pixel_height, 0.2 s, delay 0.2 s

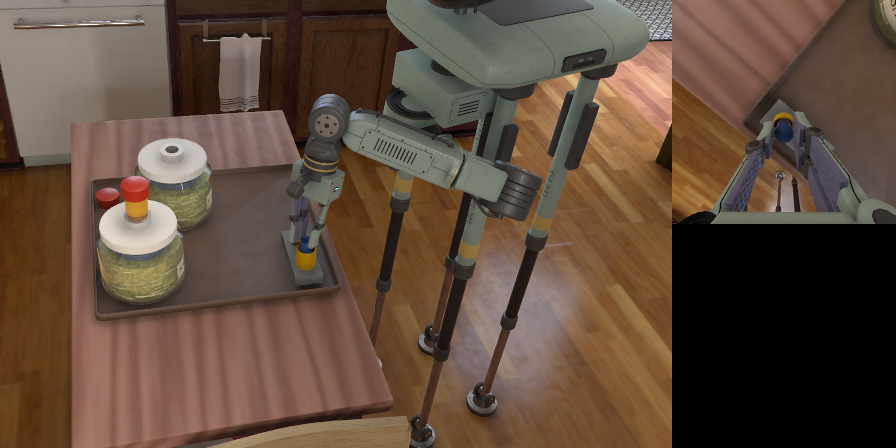R 26 952 1113, -10 98 -14, -82 0 57, 23. Base. Camera 1060, 6 64 77, 100 -9 0

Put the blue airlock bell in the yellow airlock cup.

R305239095500500500512 B500500500
